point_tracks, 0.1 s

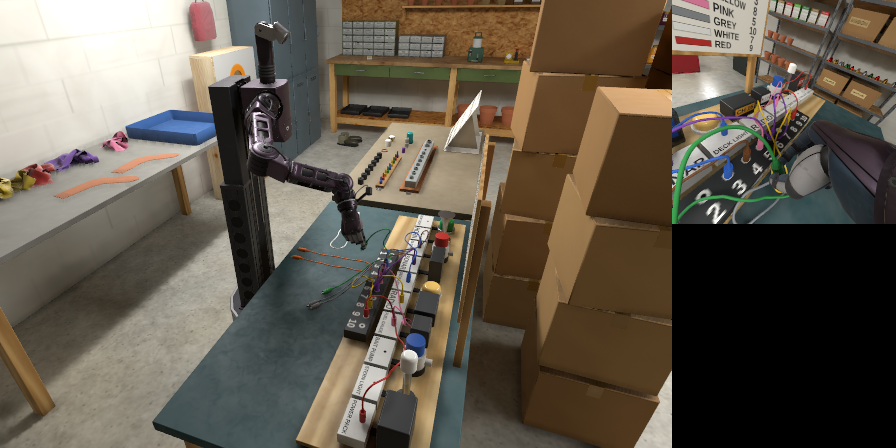R 89 63 1303, 40 82 42, -11 50 -86, 4, tips 12 28 104, 13 50 106, 6 38 54, -8 36 48, -18 35 44. Base. Camera 838, -2 -87 -50
0: (348.5, 211.7, 1.253)
1: (363.2, 240.9, 1.313)
2: (362.7, 244.8, 1.293)
3: (0.012, 0.028, 0.104)
4: (0.013, 0.050, 0.106)
5: (0.006, 0.038, 0.054)
6: (-0.008, 0.036, 0.048)
7: (-0.018, 0.035, 0.044)
base: (0.000, 0.000, 0.000)

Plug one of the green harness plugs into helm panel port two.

0: (351.1, 210.2, 1.268)
1: (370.8, 238.2, 1.317)
2: (370.1, 241.5, 1.300)
3: (0.013, 0.035, 0.102)
4: (0.014, 0.041, 0.103)
5: (0.006, 0.038, 0.053)
7: (-0.018, 0.034, 0.043)
